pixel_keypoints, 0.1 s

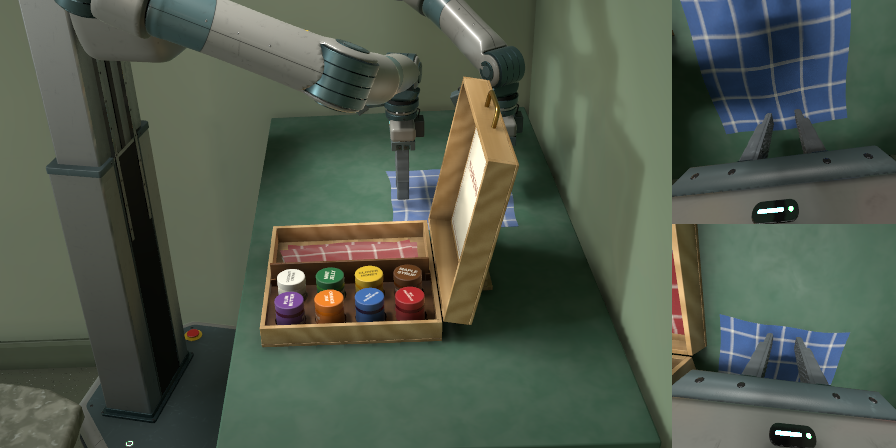R 139 -76 1867, 5 85 52, 1 -52 85, 40. L 335 -84 1860, 5 85 52, 1 -52 85, 40. Base. Camera 1751, -5 -85 -52

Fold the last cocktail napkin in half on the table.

R564370501 L661364501
